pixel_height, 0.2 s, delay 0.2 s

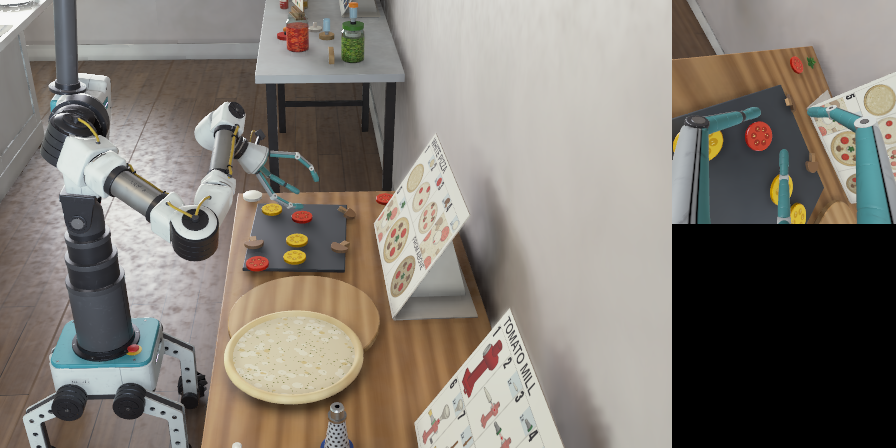R -84 978 1856, 75 65 12, 45 -38 -81, 81, tips 0 -47 199, 41 24 199, -41 24 199. Base. Camera 1066, 0 50 86, 100 0 0

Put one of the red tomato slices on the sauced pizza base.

R305204051500500500501t500500500i500500500m500500500 B500500500
